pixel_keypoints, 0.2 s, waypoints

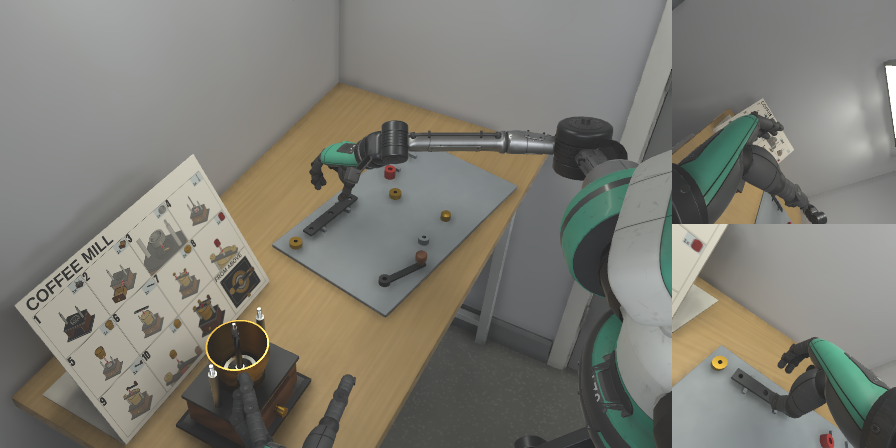R -10 -71 1512, -13 64 76, -79 -53 31, 39, tips 15 20 125, 23 74 125, 6 74 125, -10 40 66, -21 39 60. L -46 181 828, 6 -80 60, 99 -3 -13, 96, tips 15 12 123, 21 -106 124, 4 -106 125, -13 -107 122, -28 -104 102. Base. Camera 1096, 0 -73 -69

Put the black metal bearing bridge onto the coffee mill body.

R496386523503461517483444519t500500500i500500500m500500500r500500500l500500501 L448881500 B500500500
